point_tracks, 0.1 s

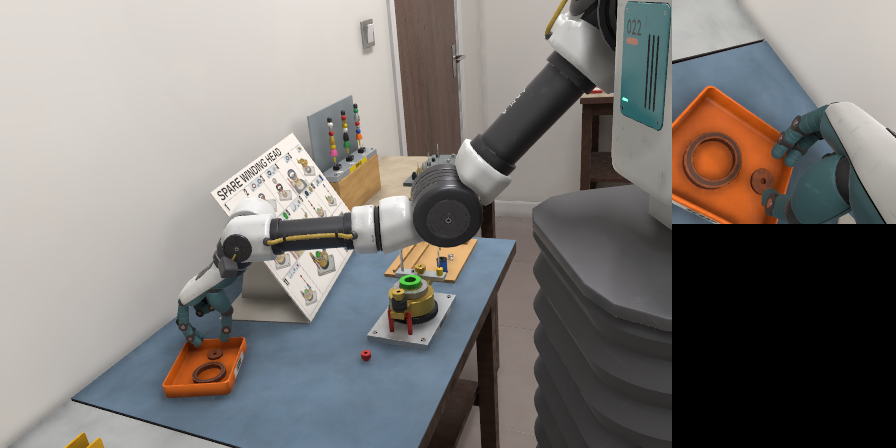R -217 193 1008, 12 92 37, -99 8 11, 29, tips 15 25 124, 24 69 125, 6 69 125, -10 42 57, -22 41 52. Base. Camera 567, -13 -92 -37
0: (195.2, 273.1, 0.963)
1: (223.5, 334.0, 1.005)
2: (195.9, 335.7, 1.011)
3: (0.015, 0.025, 0.124)
4: (0.024, 0.069, 0.125)
5: (0.006, 0.069, 0.125)
6: (-0.010, 0.042, 0.057)
7: (-0.022, 0.041, 0.052)
base: (0.000, 0.000, 0.000)

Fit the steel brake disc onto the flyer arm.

0: (195.6, 246.4, 0.946)
1: (225.4, 309.6, 0.987)
2: (195.5, 311.2, 0.994)
3: (0.015, 0.023, 0.124)
4: (0.024, 0.070, 0.125)
5: (0.006, 0.071, 0.125)
6: (-0.010, 0.039, 0.062)
7: (-0.021, 0.039, 0.058)
